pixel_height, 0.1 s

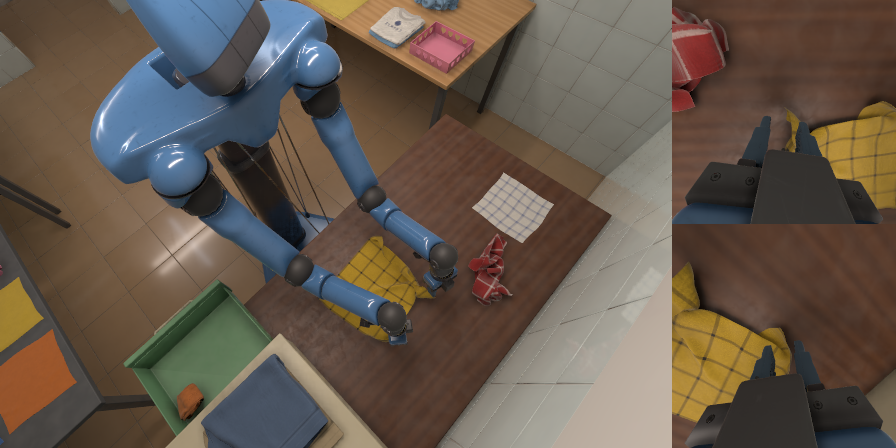R 104 1144 144, 15 99 -7, 7 -8 -99, 30. L 242 1145 288, 8 99 -15, -85 -1 -53, 38. Base. Camera 1232, -8 90 42, 100 8 0

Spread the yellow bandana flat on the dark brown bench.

R399333083499484503500 L437289082501494501500 B500500500
